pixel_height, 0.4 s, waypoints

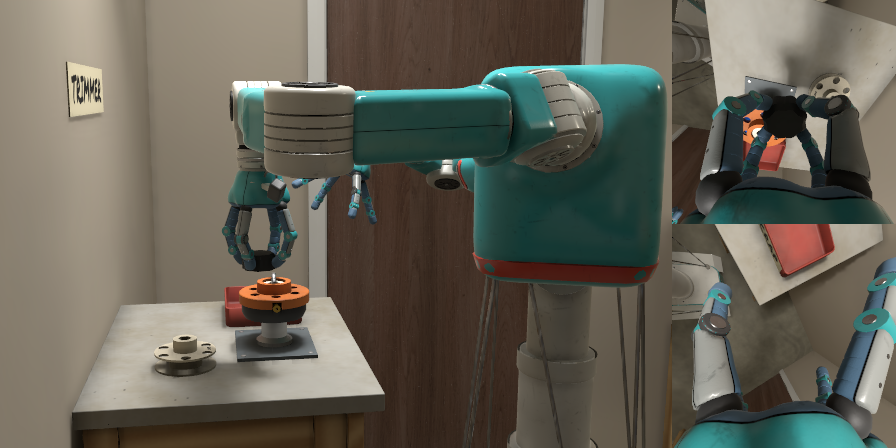R -5 220 1499, -37 90 -23, -50 1 87, 126, tips 0 -73 123, 96 0 108, 0 73 123, -97 0 108. L -108 228 1072, 0 100 0, -40 0 -92, 41, tips 0 27 123, 26 0 122, 0 -27 123, -29 0 122. Base. Camera 388, 0 16 99, 100 0 0

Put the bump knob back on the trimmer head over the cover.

R333208168500500500500t500501500i499500500m500500500r500500500 L273249154500484500485t500482492i477499490m500526488r524499490
